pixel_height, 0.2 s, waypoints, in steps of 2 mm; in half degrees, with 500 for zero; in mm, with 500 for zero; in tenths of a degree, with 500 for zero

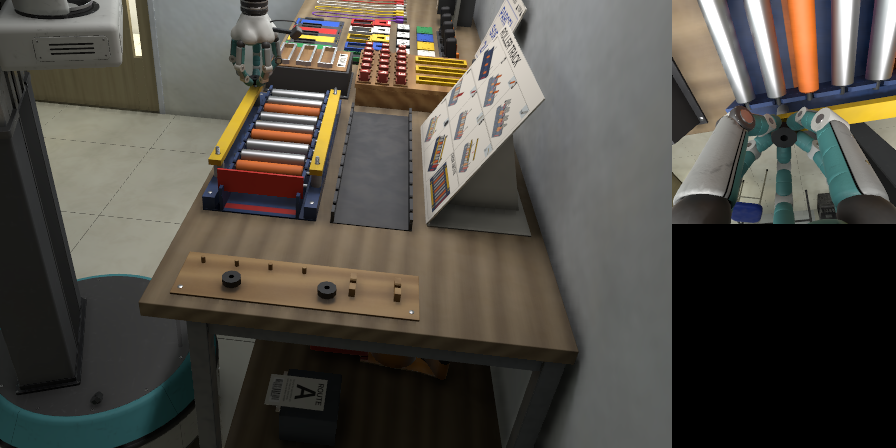R -156 527 1356, 0 100 0, -94 0 -34, 23, tips 0 -19 145, 18 -6 146, 12 16 146, -11 16 145, -19 -6 146. Base. Camera 1425, 3 56 83, 100 -6 0

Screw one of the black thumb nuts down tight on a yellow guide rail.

R254078447500500500485t500513493i479504488m484484487r512483488l520510487 B500500500
